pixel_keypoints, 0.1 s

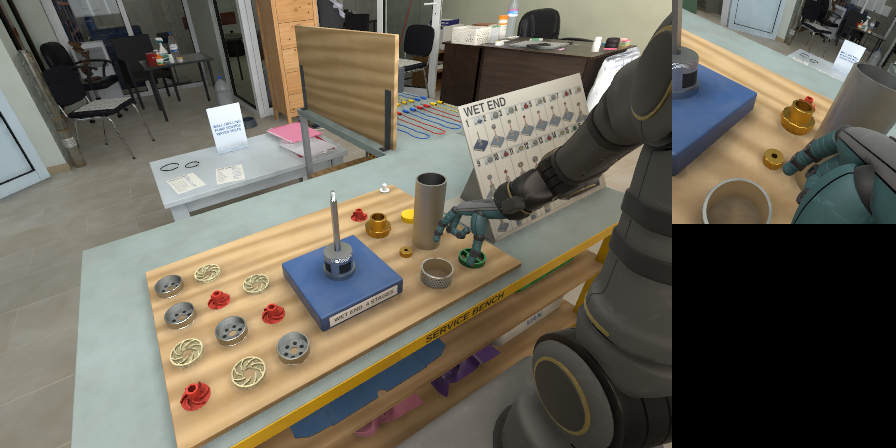R 215 43 649, -30 89 34, -50 -45 74, 48, tips 13 -2 104, 13 81 105, 5 36 63. Base. Camera 1273, -7 -83 -56

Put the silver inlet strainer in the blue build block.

R633462520621566516592535521t500500500i500500500m500500500 B500500500
